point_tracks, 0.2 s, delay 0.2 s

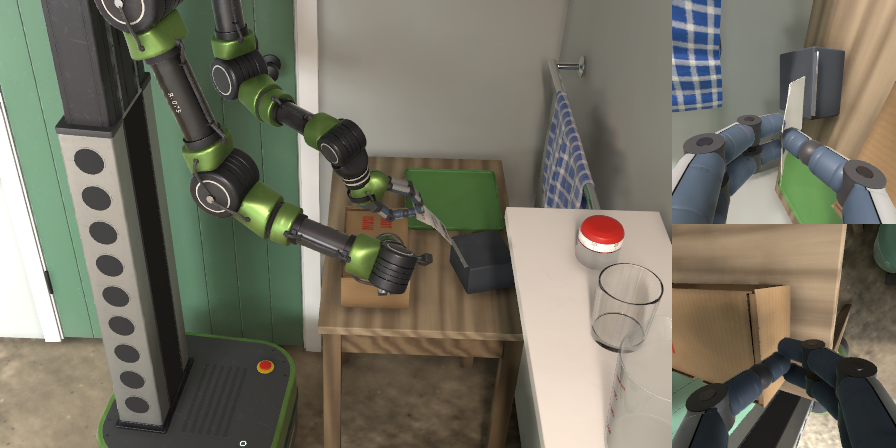R 103 117 1862, 2 45 89, 4 89 -45, 0, tips 0 -4 144, 12 4 146, -12 6 146. L 169 -33 1945, 86 36 36, -51 71 49, 0, tips 0 6 144, 12 -8 146, -12 -6 146. Base. Camera 1357, 0 -79 -61
0: (387.3, 255.6, 1.755)
1: (385.1, 275.6, 1.867)
2: (385.7, 284.6, 1.858)
3: (0.000, -0.004, 0.144)
4: (0.012, 0.004, 0.146)
5: (-0.012, 0.006, 0.146)
10: (366.5, 186.7, 1.902)
11: (411.4, 211.1, 1.950)
12: (416.5, 204.5, 1.940)
13: (0.000, 0.006, 0.144)
14: (0.012, -0.008, 0.146)
15: (-0.012, -0.006, 0.146)
base: (0.000, 0.000, 0.000)

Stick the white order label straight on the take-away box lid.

0: (387.6, 255.5, 1.755)
1: (385.3, 275.6, 1.867)
2: (386.0, 284.6, 1.858)
3: (0.000, -0.003, 0.144)
4: (0.012, 0.003, 0.146)
10: (321.8, 187.2, 1.929)
11: (368.9, 212.6, 1.966)
12: (373.5, 206.0, 1.955)
13: (0.000, 0.000, 0.141)
14: (0.012, -0.002, 0.143)
15: (-0.012, 0.003, 0.142)
